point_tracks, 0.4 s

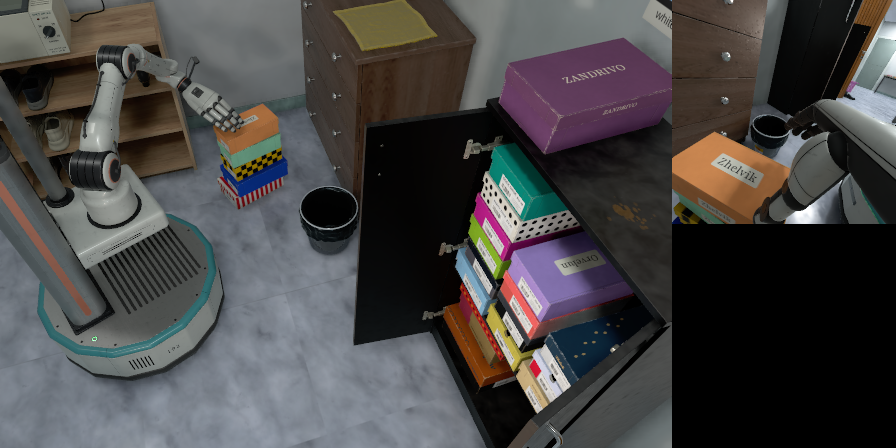R -443 -438 2164, 45 50 74, 66 37 -65, 136, tips 22 -18 174, 30 151 176, 6 151 177, -18 151 172, -40 149 145. Base. Camera 1870, 0 -64 -77
0: (208.6, 96.5, 2.075)
1: (217.1, 111.8, 2.215)
2: (237.3, 121.0, 2.114)
3: (0.022, -0.018, 0.174)
4: (0.030, 0.151, 0.176)
5: (0.006, 0.151, 0.177)
6: (-0.018, 0.151, 0.172)
7: (-0.040, 0.149, 0.145)
base: (0.000, 0.000, 0.000)

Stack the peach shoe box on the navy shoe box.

0: (206.5, 101.5, 2.094)
1: (215.9, 116.0, 2.234)
2: (234.5, 126.2, 2.130)
6: (-0.018, 0.152, 0.172)
